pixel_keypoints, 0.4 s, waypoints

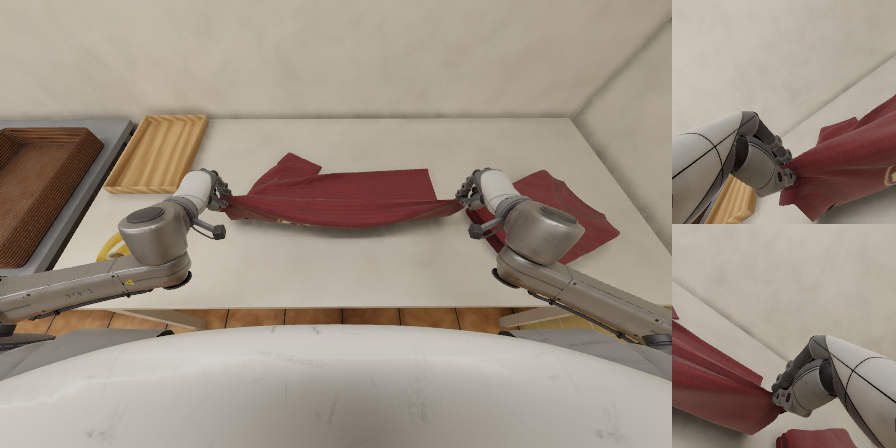R 321 -71 606, 0 11 99, 0 -99 11, 0, tips 17 40 135, 25 53 135, 8 52 136, -11 51 132. L -282 -70 609, 0 11 99, 0 99 -11, 0, tips 16 -37 134, 25 -53 135, 7 -53 137, -11 -51 132. Base. Head 0 60. Camera 675, 0 -49 -87

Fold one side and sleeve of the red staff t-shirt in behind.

R651463532623481527622471526t505537481i495480490m498489494r500501500 L366464532392482526392472526t502479492i497511495m499508496r500500500 B500500500 E500500
